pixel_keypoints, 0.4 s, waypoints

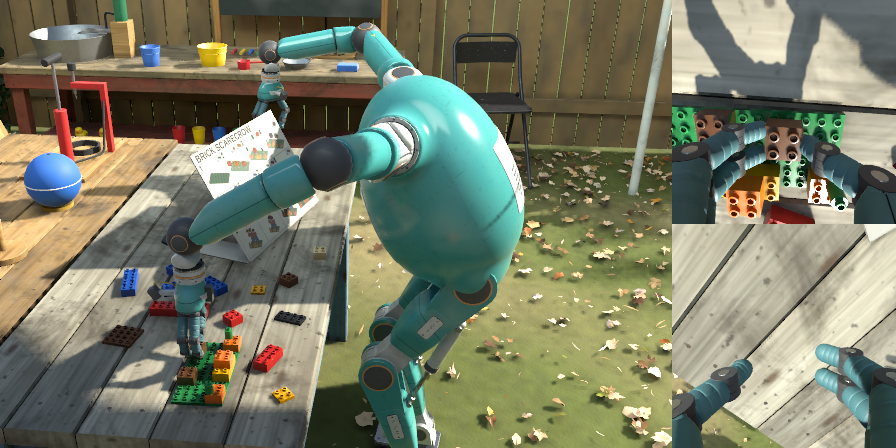R -205 -313 2371, -1 90 43, -76 27 -59, 54, tips 0 -36 146, 12 35 147, -12 35 146. L -275 238 1464, 1 92 39, 9 -39 92, 25, tips 0 21 145, 12 -21 146, -12 -21 146. Base. Camera 887, 0 -90 -43

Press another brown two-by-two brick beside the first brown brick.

R435298500444350499427356501t500500500i500500500m500500500 L354599500362673495358685504t500475488i500522492m500522492
